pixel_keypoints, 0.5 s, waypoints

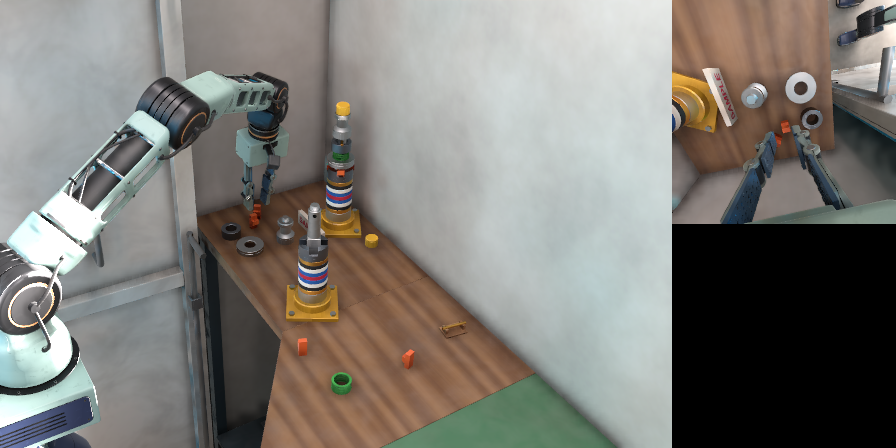R -175 -59 1820, -14 72 68, -82 31 -49, 30. Base. Camera 1092, 4 -82 -57

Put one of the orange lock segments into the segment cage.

R424411507429467507410477507 B500500500
